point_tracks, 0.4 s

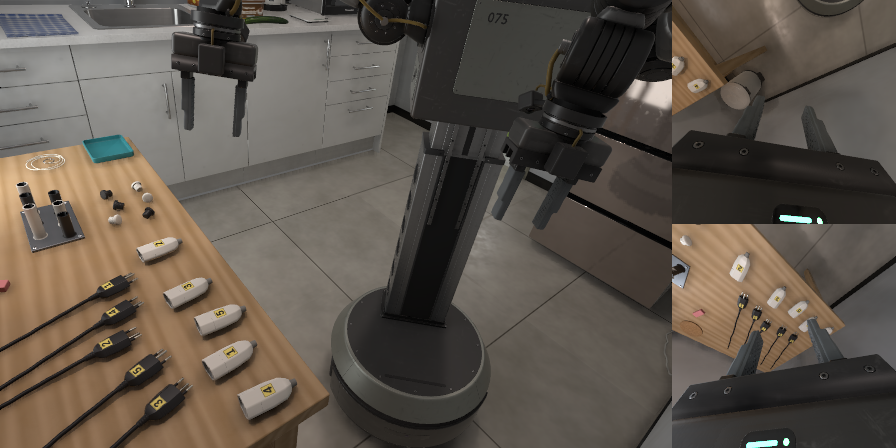R -186 -150 629, -16 90 41, 98 12 14, 60. L 254 -13 573, -22 83 50, 97 21 7, 50. Camera 558, 10 -81 -58
0: (216.0, 37.8, 0.580)
1: (185.0, 119.6, 0.624)
2: (239.0, 127.4, 0.635)
10: (562.8, 130.9, 0.513)
11: (543.4, 218.8, 0.576)
12: (495.4, 207.8, 0.571)

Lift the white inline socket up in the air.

0: (217.0, 39.3, 0.627)
1: (179.3, 114.4, 0.636)
2: (232.1, 124.8, 0.666)
10: (545.2, 133.1, 0.520)
11: (517.2, 222.5, 0.575)
12: (473.5, 206.8, 0.560)
